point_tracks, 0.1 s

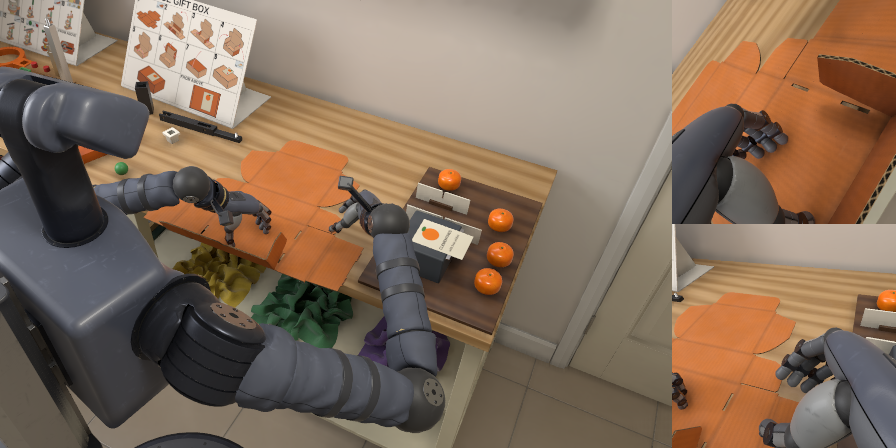R 9 -10 1281, -60 34 72, 42 -64 65, 42, tips 15 18 124, 21 75 125, 4 75 125, -12 76 122, -28 78 109. L -200 27 1393, -2 72 70, -80 40 -44, 71, tips 15 -4 124, 21 -90 125, 4 -90 125, -12 -90 122, -28 -92 108. Base. Camera 1815, 2 -71 -70
0: (376.4, 196.8, 1.195)
1: (333.0, 227.4, 1.261)
2: (345.0, 209.0, 1.301)
3: (0.015, 0.018, 0.124)
4: (0.021, 0.075, 0.125)
5: (0.004, 0.075, 0.125)
6: (-0.012, 0.076, 0.122)
7: (-0.028, 0.078, 0.109)
10: (242.9, 195.5, 1.309)
11: (229.9, 243.0, 1.373)
12: (264.4, 226.6, 1.412)
13: (0.015, -0.004, 0.124)
14: (0.021, -0.090, 0.125)
15: (0.004, -0.090, 0.125)
16: (-0.012, -0.090, 0.122)
17: (-0.028, -0.092, 0.108)
base: (0.000, 0.000, 0.000)

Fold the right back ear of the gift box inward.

0: (383.5, 198.5, 1.207)
1: (337.2, 225.6, 1.271)
2: (349.3, 207.6, 1.311)
10: (241.2, 199.0, 1.310)
11: (229.3, 245.3, 1.378)
12: (263.8, 227.7, 1.416)
17: (-0.028, -0.091, 0.108)
